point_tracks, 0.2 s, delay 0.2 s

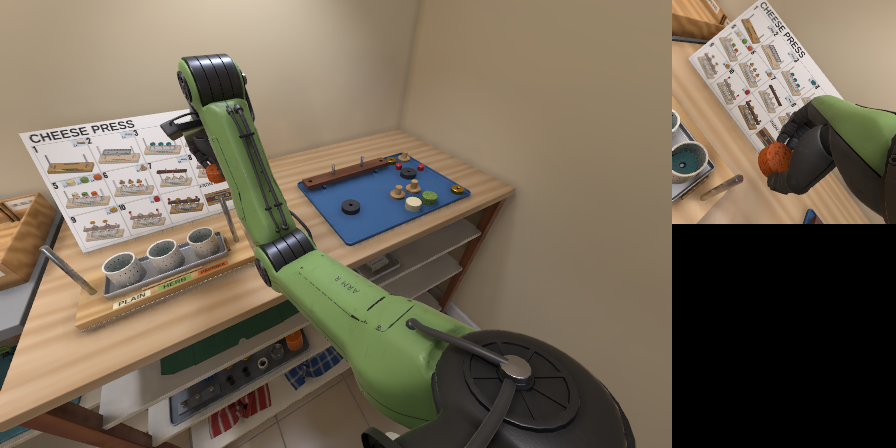R -260 -123 547, 2 62 79, -76 -50 41, 39, tips 15 19 124, 23 73 125, 6 73 126, -10 42 60. Base. Head -38 41. Camera 1352, 0 -75 -66
0: (188.7, 113.2, 0.453)
1: (222.8, 172.1, 0.535)
2: (207.3, 160.8, 0.560)
3: (0.015, 0.019, 0.124)
4: (0.023, 0.073, 0.125)
5: (0.006, 0.073, 0.126)
6: (-0.010, 0.042, 0.060)
base: (0.000, 0.000, 0.000)
head: (-0.661, 0.721)

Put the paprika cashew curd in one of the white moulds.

0: (156.3, 160.7, 0.448)
1: (195.7, 211.6, 0.531)
2: (181.2, 205.3, 0.545)
3: (0.015, 0.022, 0.124)
4: (0.023, 0.071, 0.125)
5: (0.006, 0.071, 0.125)
head: (-0.658, 0.722)
